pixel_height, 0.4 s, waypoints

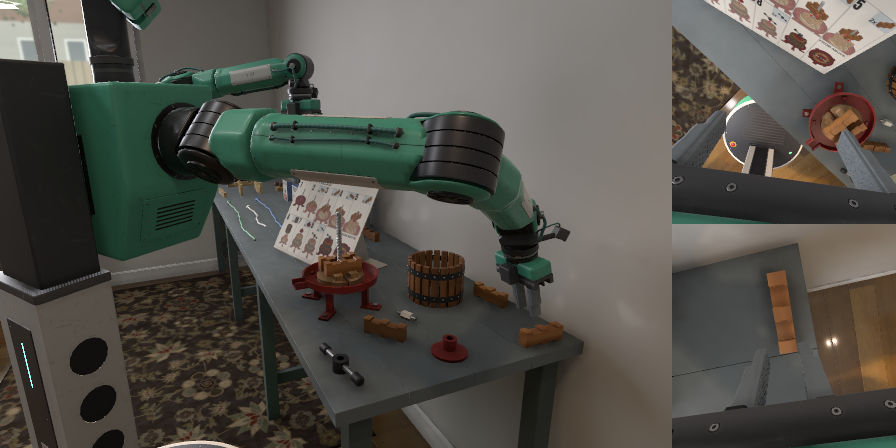R 396 420 830, 24 97 8, 33 0 -95, 30. L -101 102 1273, 0 100 0, 84 0 -54, 110. Base. Camera 512, -1 27 96, 100 3 0

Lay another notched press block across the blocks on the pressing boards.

R530308086500500499500 L301142410500500500500 B500500500
